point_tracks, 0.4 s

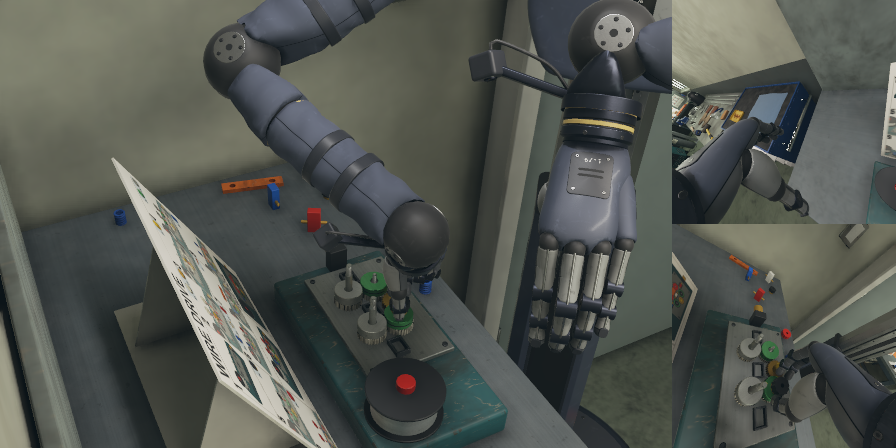R 85 102 1097, 0 79 61, 11 -61 79, 29, tips 14 24 124, 25 67 125, 6 69 125, -10 43 56, -22 42 51. L 192 59 734, 0 78 62, 26 -60 76, 96, tips 15 12 123, 21 -106 124, 4 -106 125, -13 -107 122, -28 -104 102. Camera 1739, 0 -78 -62
0: (402.3, 228.2, 1.024)
1: (397.3, 310.9, 1.078)
2: (398.9, 286.2, 1.117)
3: (0.014, 0.024, 0.124)
4: (0.025, 0.067, 0.125)
5: (0.006, 0.069, 0.125)
6: (-0.010, 0.043, 0.056)
7: (-0.022, 0.042, 0.051)
10: (572.5, 179.7, 0.659)
11: (551.7, 248.3, 0.777)
12: (543.9, 333.6, 0.690)
13: (0.015, 0.012, 0.123)
14: (0.021, -0.106, 0.124)
15: (0.004, -0.106, 0.125)
16: (-0.013, -0.107, 0.122)
17: (-0.028, -0.104, 0.102)

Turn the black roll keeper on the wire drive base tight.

0: (404.6, 228.9, 1.024)
1: (414.0, 307.9, 1.084)
2: (386.0, 290.1, 1.111)
3: (0.015, 0.023, 0.124)
4: (0.023, 0.070, 0.125)
6: (-0.010, 0.041, 0.063)
7: (-0.021, 0.040, 0.055)
10: (572.6, 179.1, 0.659)
11: (551.7, 247.9, 0.778)
12: (543.9, 333.0, 0.690)
